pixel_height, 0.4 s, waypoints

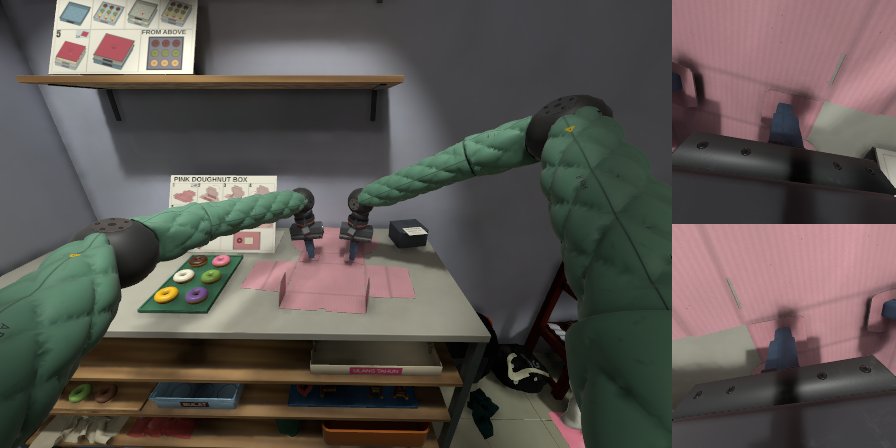R 59 484 769, -11 99 1, -99 -11 8, 0. L -90 487 783, 12 99 -1, -99 12 8, 0. Base. Camera 507, 0 42 91, 100 0 0

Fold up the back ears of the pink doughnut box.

R352247055500500498501 L310245054500500503500 B500500500
